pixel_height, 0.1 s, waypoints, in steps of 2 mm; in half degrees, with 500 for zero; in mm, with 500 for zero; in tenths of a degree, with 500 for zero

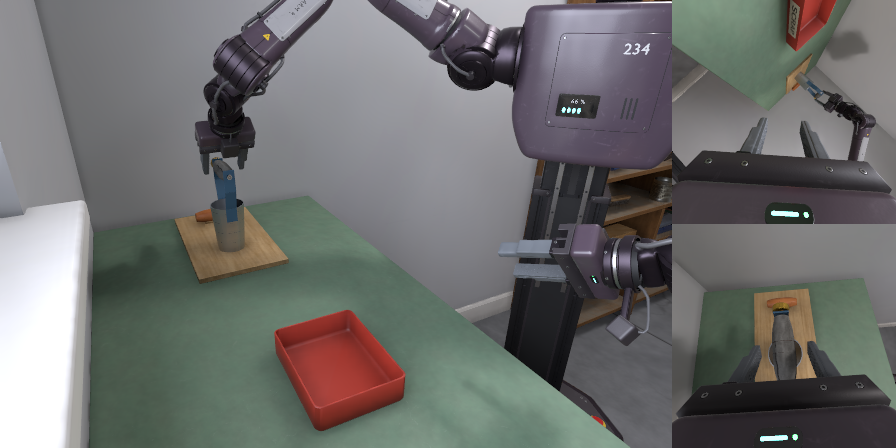R -249 272 932, -25 81 53, 90 -1 44, 66. L 261 309 562, -68 32 66, -60 -76 -25, 46. Base. Camera 1268, 0 41 91, 100 1 0

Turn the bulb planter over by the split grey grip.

R223169492500501500500 L515260479501499500500 B500500500
